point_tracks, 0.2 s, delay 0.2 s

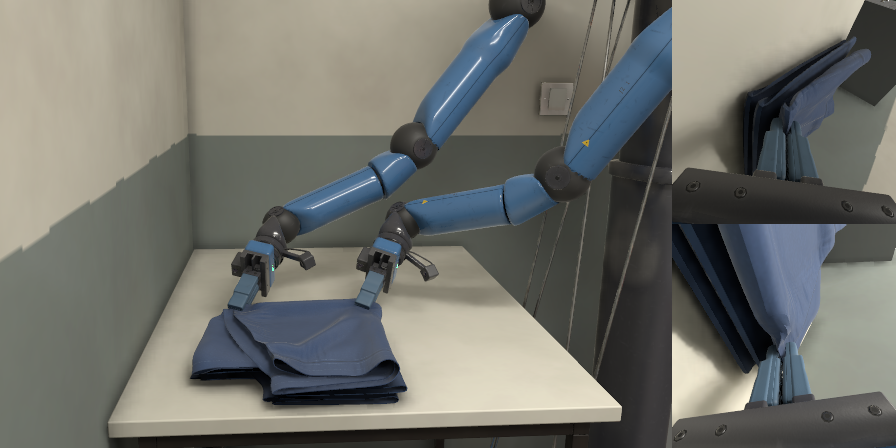R -173 145 1193, -28 64 -71, 4 -74 -68, 7. L 50 143 1209, -39 67 -63, 5 -67 -74, 7. Base. Camera 466, 1 -97 -22
0: (261.4, 259.2, 1.278)
1: (237.3, 310.4, 1.202)
2: (236.4, 300.3, 1.184)
10: (385.7, 255.8, 1.285)
11: (363.6, 298.5, 1.199)
12: (362.3, 307.2, 1.218)
base: (0.000, 0.000, 0.000)

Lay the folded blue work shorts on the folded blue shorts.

0: (261.5, 259.0, 1.285)
1: (237.4, 309.4, 1.208)
2: (236.6, 300.4, 1.191)
10: (385.6, 255.6, 1.292)
11: (363.5, 298.5, 1.207)
12: (362.4, 306.3, 1.225)
